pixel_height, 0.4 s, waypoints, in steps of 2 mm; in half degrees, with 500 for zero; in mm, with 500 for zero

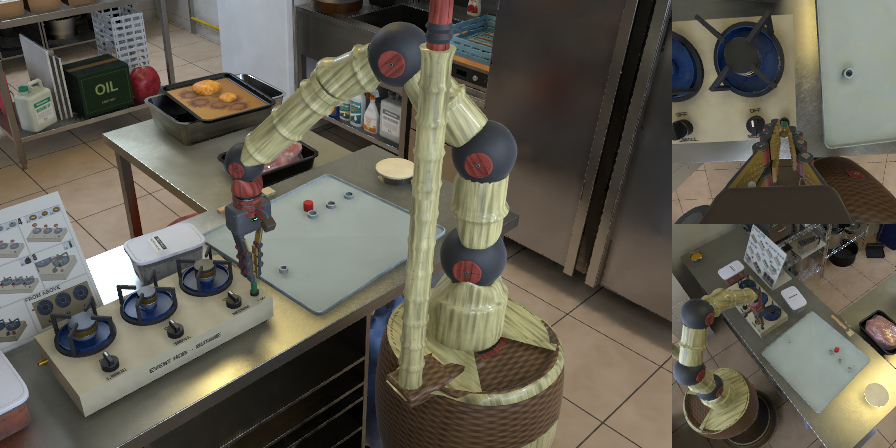R -186 939 1266, 0 100 1, 76 0 65, 12. Camera 1960, 0 54 84, 100 -1 0

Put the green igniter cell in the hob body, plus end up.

R251272505500500500495
